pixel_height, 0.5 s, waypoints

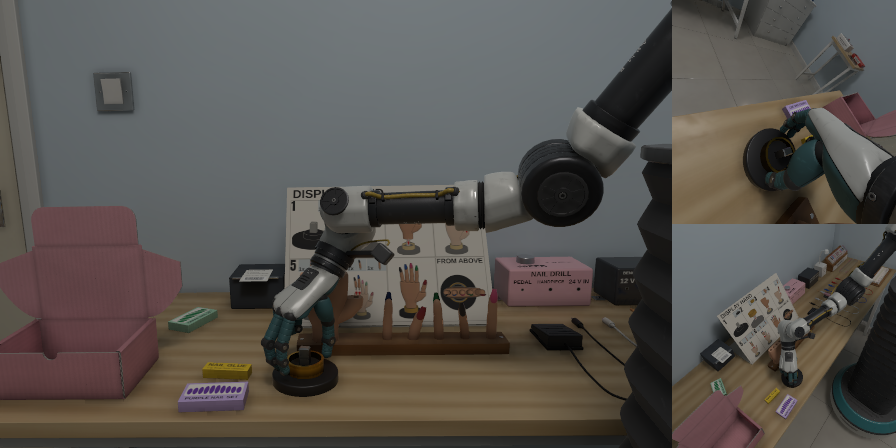R -56 347 732, -1 100 0, -81 -1 -59, 67, tips 15 6 125, 24 87 125, 6 88 125, -10 41 63, -22 40 56. Base. Camera 387, 0 18 98, 100 2 0

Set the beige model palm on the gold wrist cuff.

R303325091501498501494t500505500i500495500m500494500r500499504l501499504 B500500500
